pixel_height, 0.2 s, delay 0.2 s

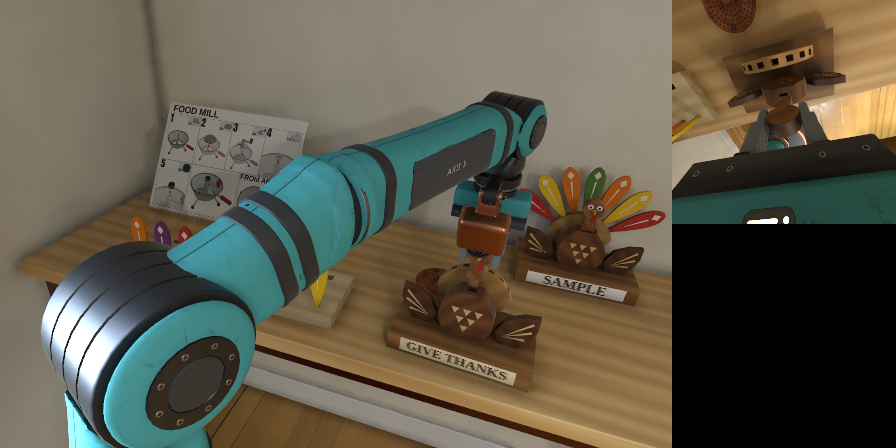R 257 404 654, 1 100 1, 92 0 -40, 41. Camera 606, 2 48 88, 100 -4 0

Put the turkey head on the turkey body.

R476265183499500500490
